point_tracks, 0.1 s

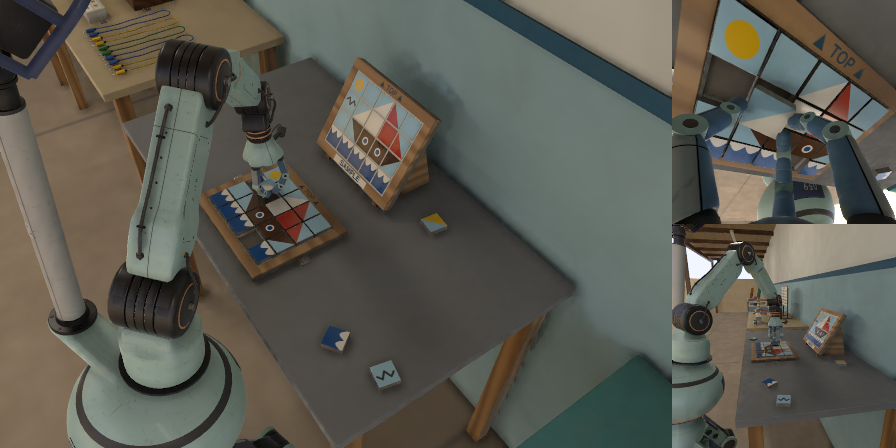R -166 -88 1444, 8 77 63, 55 50 -67, 37, tips 0 -53 147, 11 7 146, -12 7 146. Base. Camera 1074, 1 -67 -74
0: (260.8, 146.9, 1.368)
1: (263.3, 182.8, 1.463)
2: (274.1, 193.2, 1.425)
3: (0.000, -0.053, 0.147)
4: (0.011, 0.007, 0.146)
5: (-0.012, 0.007, 0.146)
base: (0.000, 0.000, 0.000)

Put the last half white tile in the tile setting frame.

0: (261.5, 149.7, 1.374)
1: (265.3, 186.6, 1.464)
2: (273.3, 194.3, 1.436)
3: (0.000, -0.045, 0.147)
4: (0.009, 0.002, 0.144)
5: (-0.009, 0.001, 0.144)
